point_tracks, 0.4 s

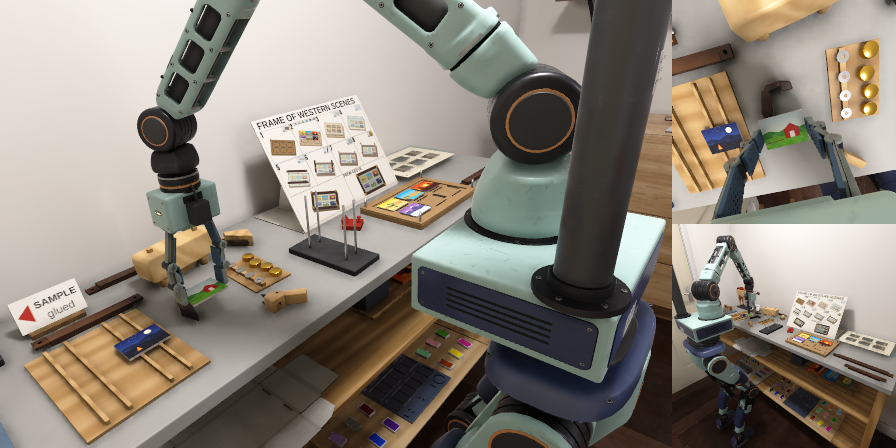R -241 105 803, 6 91 41, 65 -35 68, 71. Base. Camera 477, -6 -91 -41
0: (187.3, 220.5, 0.754)
1: (177.8, 293.3, 0.772)
2: (221.1, 271.1, 0.834)
base: (0.000, 0.000, 0.000)

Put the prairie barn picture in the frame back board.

0: (222.7, 189.2, 0.854)
1: (215.2, 253.6, 0.875)
2: (248.7, 237.5, 0.932)
